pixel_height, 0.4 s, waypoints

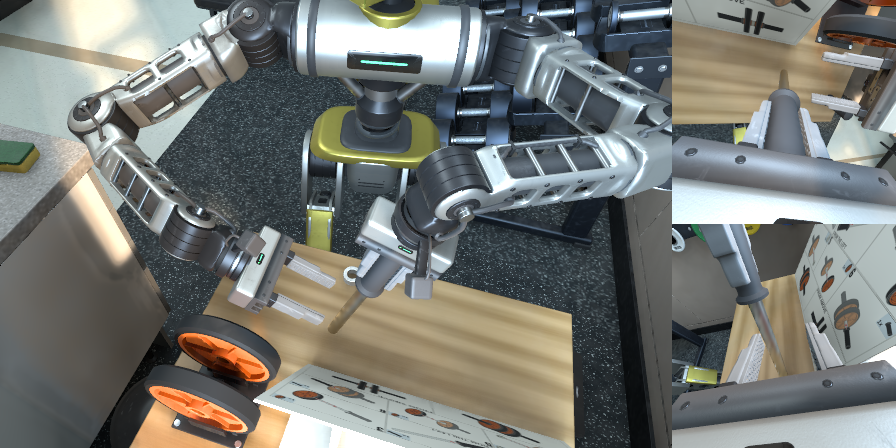R -15 585 334, 87 44 -23, -26 1 -97, 52. L 65 534 344, -28 96 8, -90 -29 32, 32. Base. Camera 763, 1 78 63, 100 -1 0

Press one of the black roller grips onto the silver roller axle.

R303300204513502544500 L397282209512498543490 B500500500
